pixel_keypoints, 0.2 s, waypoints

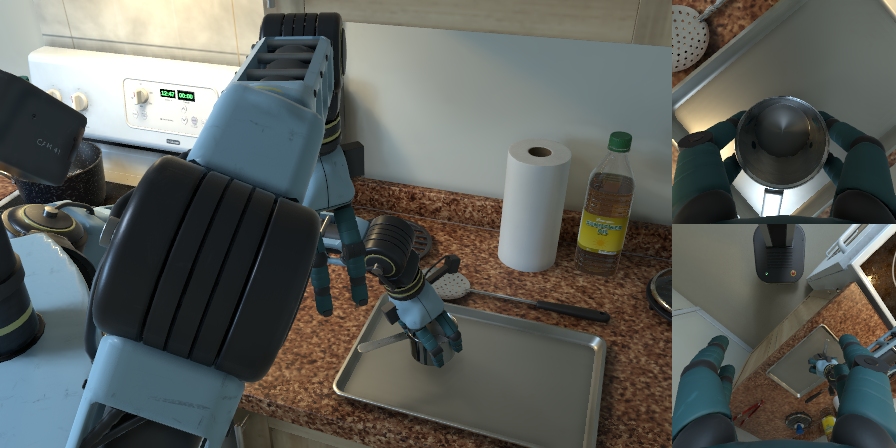R -19 39 711, 4 84 54, -39 -48 79, 112, tips 19 -66 131, 19 66 131, -19 66 131, -19 -66 131. L 154 182 1094, 38 68 63, 46 45 -77, 62, tips 19 37 131, 19 -41 131, -19 -40 131, -19 38 131. Camera 797, -4 -84 -54

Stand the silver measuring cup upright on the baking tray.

R472399500505608500459508500 L574620510608707515585669504t500489499i500517498m500517498r500483497
